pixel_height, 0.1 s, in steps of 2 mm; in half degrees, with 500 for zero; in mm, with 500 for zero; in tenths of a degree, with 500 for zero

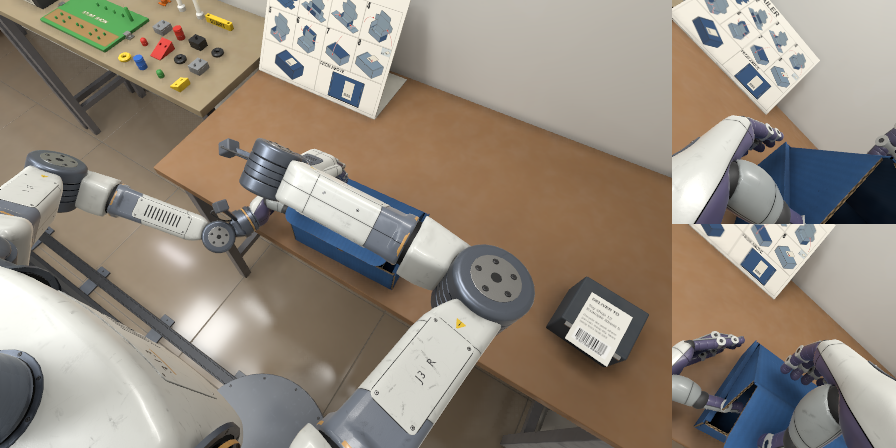R -72 626 437, 1 100 -1, 51 1 86, 72, tips 14 4 124, 21 90 125, 4 91 125, -12 92 122, -28 93 108. L -92 723 501, 100 6 0, -1 4 -100, 96, tips 18 9 123, 21 -106 124, 4 -106 126, -13 -107 122, -28 -103 103. Base. Camera 1588, -4 86 50, 100 5 0

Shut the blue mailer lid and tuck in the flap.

R319194466500500500502t501498500i500500500m500500500r500500500 L309193431501500500500t494498499i500500500m500500500r500501500l499499499 B500500500
